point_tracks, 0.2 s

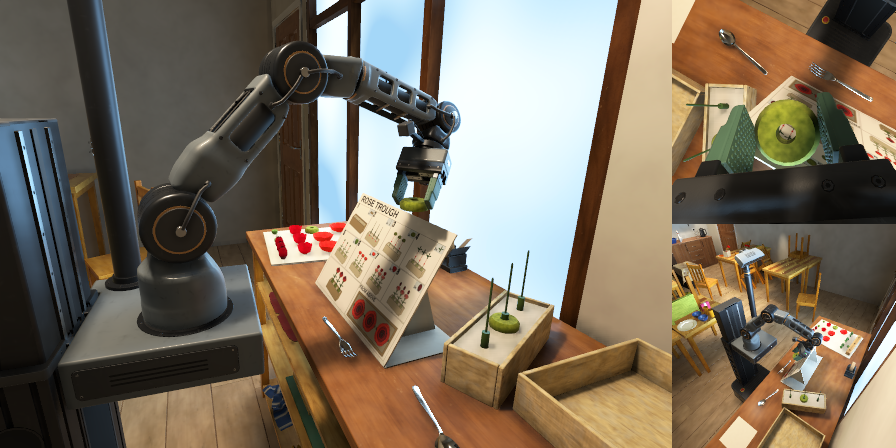R 155 -52 777, -34 89 -30, -85 -16 50, 55. Base. Camera 500, 0 -96 -28
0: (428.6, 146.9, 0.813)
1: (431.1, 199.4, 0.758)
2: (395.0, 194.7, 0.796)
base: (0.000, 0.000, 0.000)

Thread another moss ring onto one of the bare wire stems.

0: (428.4, 146.9, 0.813)
1: (428.5, 199.0, 0.760)
2: (396.9, 195.0, 0.793)
base: (0.017, 0.001, 0.060)
